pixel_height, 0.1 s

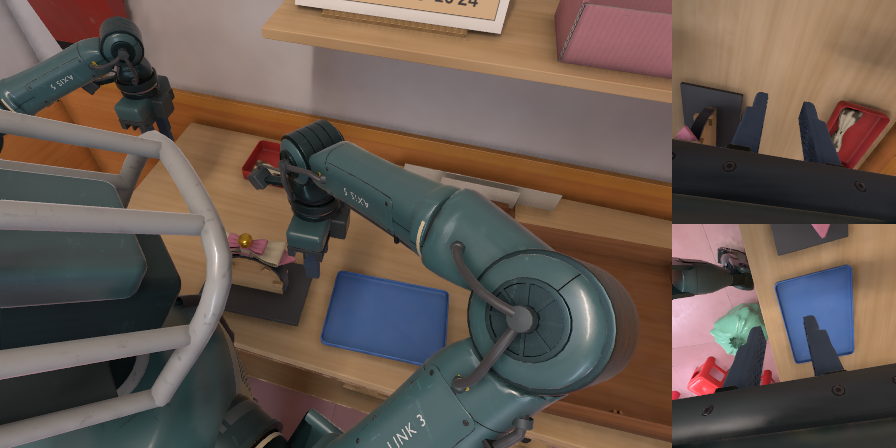R -24 528 367, 0 100 0, 23 1 97, 38. L -342 548 655, 0 100 0, 23 0 97, 32. Base. Camera 783, 1 77 63, 100 -1 0

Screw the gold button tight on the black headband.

done
